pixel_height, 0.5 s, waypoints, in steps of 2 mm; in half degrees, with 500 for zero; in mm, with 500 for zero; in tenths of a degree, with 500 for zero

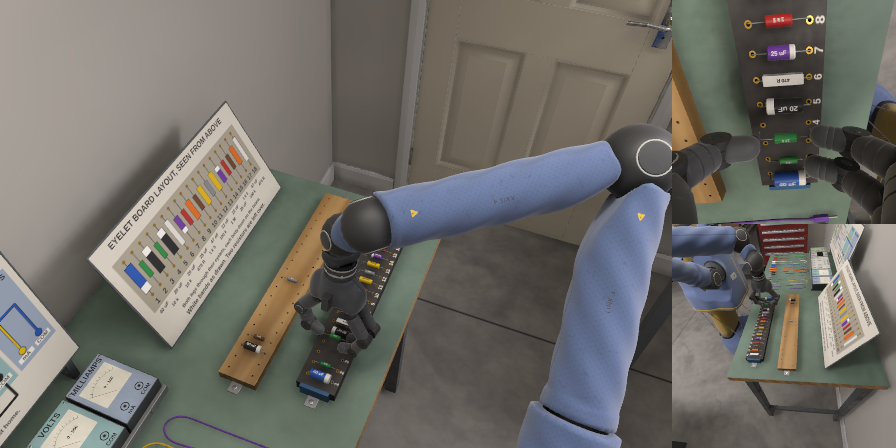R -10 1040 626, -8 98 -18, 87 -3 -50, 42, tips 0 -33 159, 15 33 161, -15 30 160. Base. Camera 1945, 0 75 67, 100 0 0

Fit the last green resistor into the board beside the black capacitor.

R332340449499500500496t500503498i500496499m500500500 B500500500
